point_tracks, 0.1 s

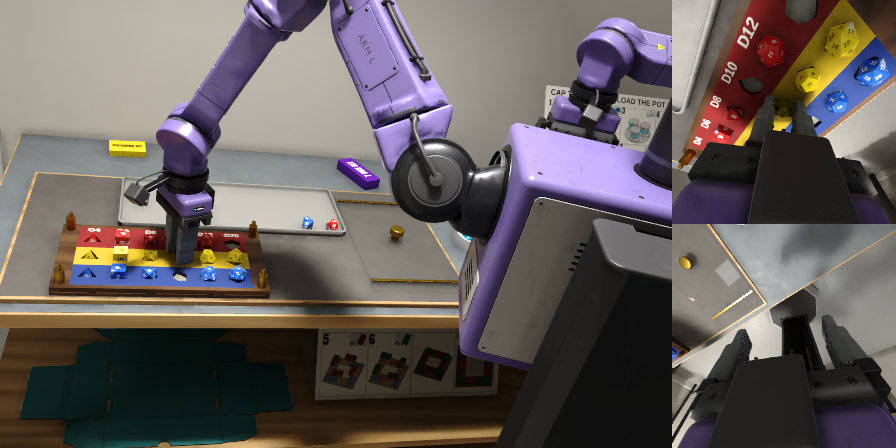R 365 -78 1074, -19 84 50, 97 24 -3, 94. L -256 44 1081, -18 84 50, 60 50 -62, 26. Base. Camera 1519, 19 -84 -50
0: (586.8, 106.2, 1.013)
1: (524.6, 166.8, 1.076)
2: (593.4, 183.1, 1.072)
10: (183.9, 185.8, 1.020)
11: (185.4, 257.2, 1.066)
12: (172.6, 242.3, 1.095)
base: (0.000, 0.000, 0.000)

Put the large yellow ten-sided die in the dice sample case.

0: (587.0, 106.2, 1.013)
1: (524.7, 166.9, 1.076)
2: (593.5, 183.2, 1.072)
10: (184.4, 186.2, 1.020)
11: (184.9, 256.7, 1.068)
12: (173.5, 243.3, 1.093)
